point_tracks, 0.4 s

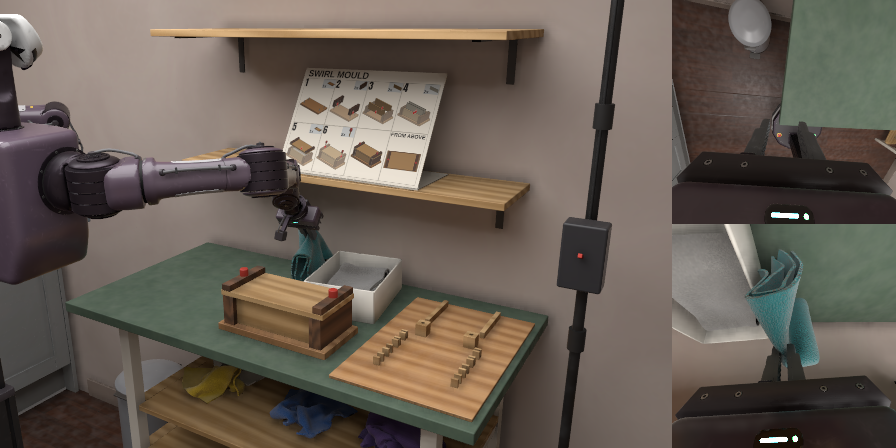R -70 29 1748, 26 50 82, -93 -11 36, 8. L -713 -16 1780, 13 96 24, 87 1 -49, 39. Base. Camera 1588, 0 -95 -30
0: (295.6, 210.7, 1.649)
1: (314.1, 234.2, 1.743)
2: (304.8, 233.0, 1.753)
10: (69.1, 175.0, 1.751)
11: (86.1, 217.3, 1.765)
12: (71.8, 217.2, 1.795)
base: (0.000, 0.000, 0.000)

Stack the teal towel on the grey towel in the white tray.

0: (308.4, 212.0, 1.634)
1: (325.2, 236.2, 1.727)
2: (316.9, 235.1, 1.736)
10: (69.2, 175.0, 1.751)
11: (86.2, 217.3, 1.765)
12: (71.8, 217.2, 1.794)
